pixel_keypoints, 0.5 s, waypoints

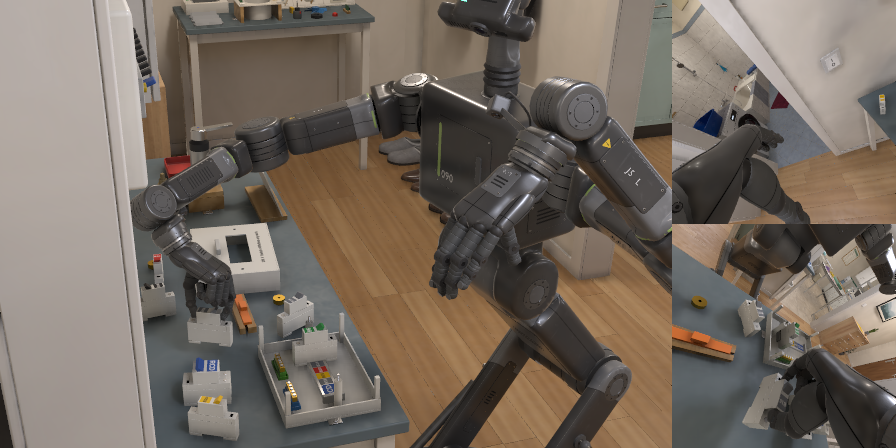R -233 164 1657, -4 96 26, 99 8 -14, 25, tips 15 18 124, 16 73 125, 6 44 68, -10 41 60, -21 40 55. L 174 55 1102, 0 89 46, 86 -23 46, 96, tips 15 12 123, 21 -106 124, 4 -106 125, -13 -107 122, -28 -104 102. Base. Camera 991, 1 -89 -45

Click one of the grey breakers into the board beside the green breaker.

R374531497367622497382625498t501517497i502483496m500501496r499502496l500501498 L647434500 B500500500
